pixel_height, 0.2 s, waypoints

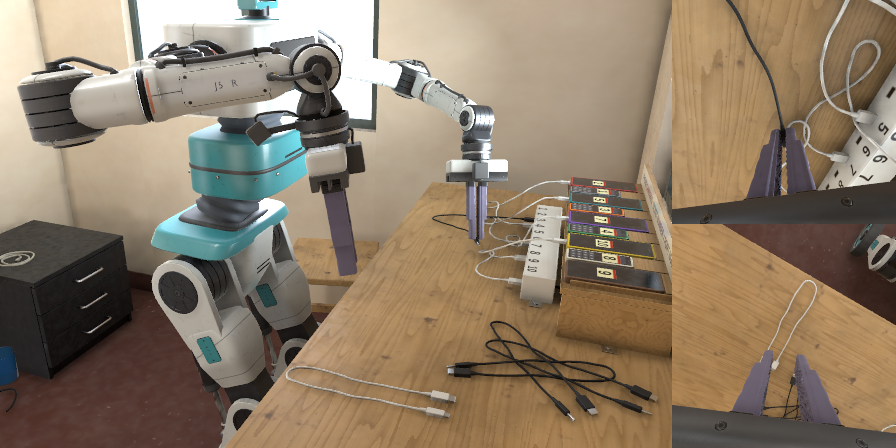R 15 345 726, 17 98 -7, 3 6 100, 30. L 316 510 1211, 0 94 -34, 100 0 2, 7. Base. Camera 557, 0 37 93, 100 0 0

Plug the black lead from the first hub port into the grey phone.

R346259212 L476222072500500500493 B500500500
